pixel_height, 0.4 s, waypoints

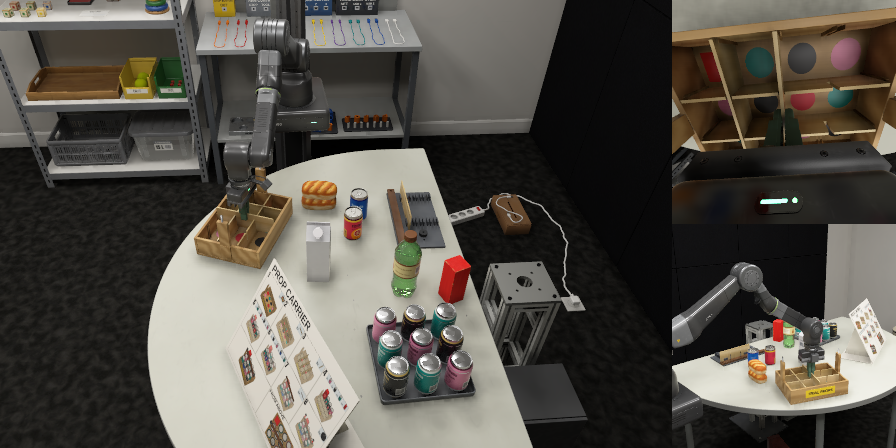R -265 1108 1324, 0 100 0, -29 0 -96, 3. Base. Camera 1184, 1 65 76, 100 -2 0

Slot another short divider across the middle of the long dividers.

R244218060500500500497 B500500500
